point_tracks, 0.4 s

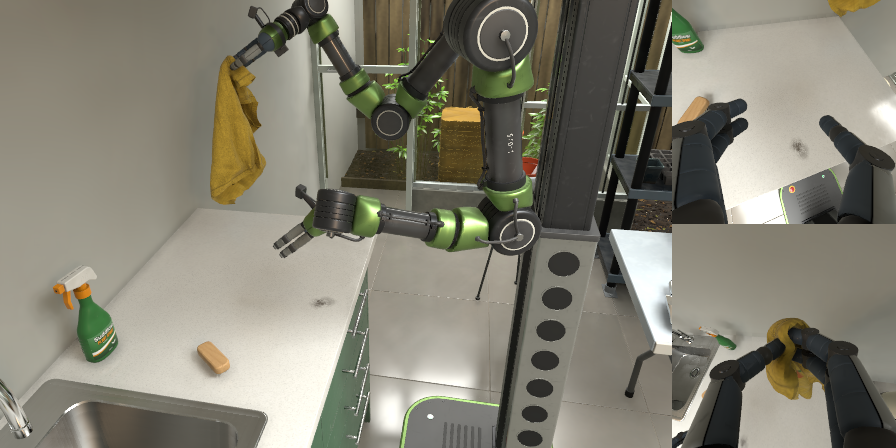R -250 -392 1352, -82 51 26, 2 -43 90, 0, tips 0 -5 141, 12 8 144, -12 7 144. L -90 32 1216, -57 39 72, 57 -45 69, 80, tips 0 49 146, 12 -48 147, -12 -48 147. Base. Camera 994, -5 -87 -50
0: (272.2, 35.6, 1.321)
1: (233.3, 65.3, 1.343)
2: (234.8, 64.0, 1.361)
3: (0.000, -0.005, 0.141)
4: (0.012, 0.008, 0.144)
5: (-0.012, 0.007, 0.144)
10: (324.4, 215.7, 1.129)
11: (308.1, 227.0, 1.251)
12: (280.4, 248.1, 1.182)
13: (0.000, 0.049, 0.146)
14: (0.012, -0.048, 0.147)
15: (-0.012, -0.048, 0.147)
base: (0.000, 0.000, 0.000)

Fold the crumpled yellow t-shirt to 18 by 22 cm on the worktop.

0: (267.3, 40.7, 1.318)
1: (227.5, 66.5, 1.352)
2: (229.0, 63.3, 1.368)
3: (0.000, 0.016, 0.128)
4: (0.012, -0.011, 0.134)
5: (-0.012, -0.011, 0.135)
10: (325.7, 215.5, 1.144)
11: (309.9, 219.9, 1.268)
12: (279.5, 240.2, 1.203)
13: (0.000, 0.050, 0.146)
14: (0.012, -0.049, 0.147)
15: (-0.012, -0.049, 0.147)
